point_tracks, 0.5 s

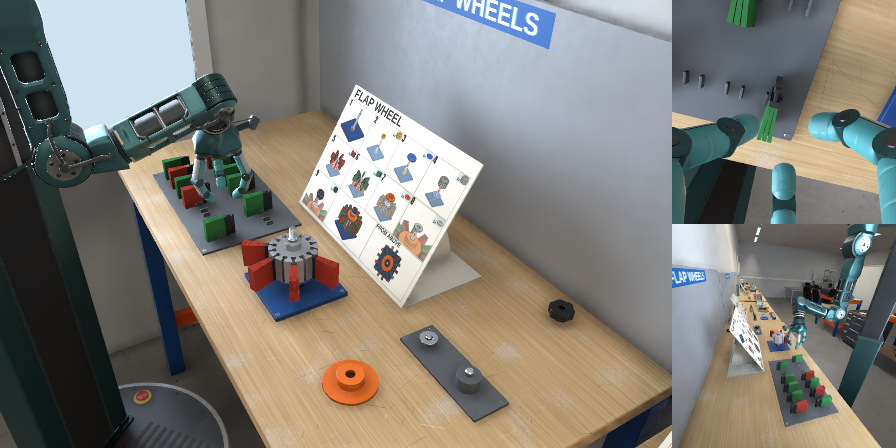R -230 -70 1247, 0 82 58, 26 56 -79, 40, tips 0 -29 152, 25 15 152, -24 14 153. Base. Camera 765, 0 -83 -56
0: (215.4, 135.7, 1.177)
1: (220.2, 181.3, 1.270)
2: (223.6, 196.5, 1.223)
3: (0.000, -0.029, 0.152)
4: (0.025, 0.015, 0.152)
5: (-0.024, 0.014, 0.153)
base: (0.000, 0.000, 0.000)

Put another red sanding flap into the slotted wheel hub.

0: (184.6, 123.0, 1.279)
1: (187.2, 167.3, 1.368)
2: (196.4, 179.2, 1.325)
3: (0.000, -0.028, 0.152)
